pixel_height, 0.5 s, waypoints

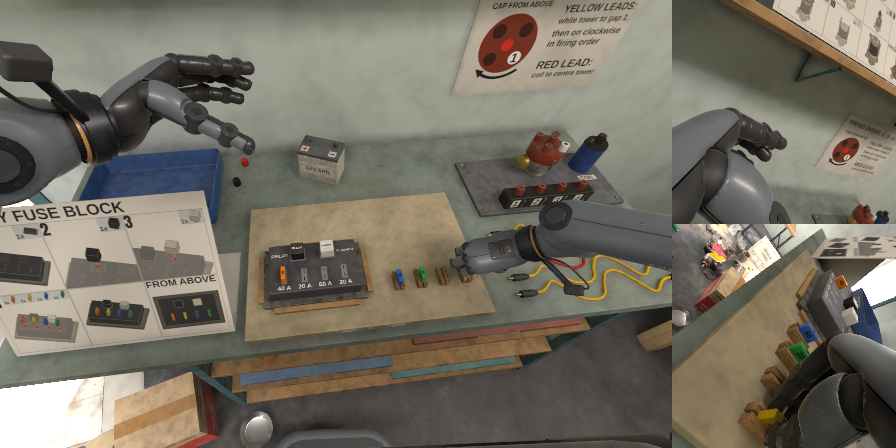R 283 618 345, -4 94 35, -99 0 -11, 6, tips 16 33 124, 24 55 125, 6 56 125, -13 40 67. L -108 220 334, 90 40 19, 16 9 -98, 96, tips 17 13 122, 29 -106 123, 6 -107 125, -18 -107 121. Base. Head -2 53. Camera 672, 0 80 60, 100 0 0

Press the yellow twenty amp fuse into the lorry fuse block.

R469264070500500500494t505537482i498480491m500483490r500500496 L241106452 B500500500 E498499
